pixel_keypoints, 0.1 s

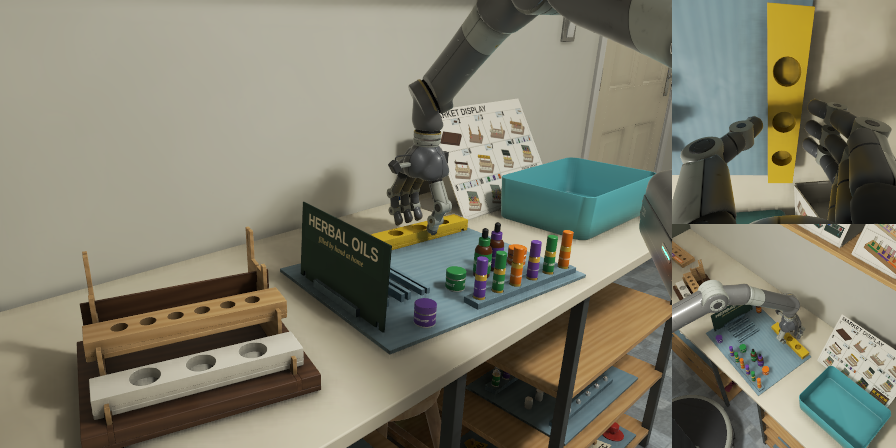R 194 -12 1259, -2 93 37, -55 -32 77, 58, tips 0 -41 176, 30 39 178, 0 39 178, -30 39 178. Base. Camera 475, 0 -94 -34

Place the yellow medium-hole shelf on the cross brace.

R586427504595510502571492506t500500500i500500500m500500500r500500500 B500500500
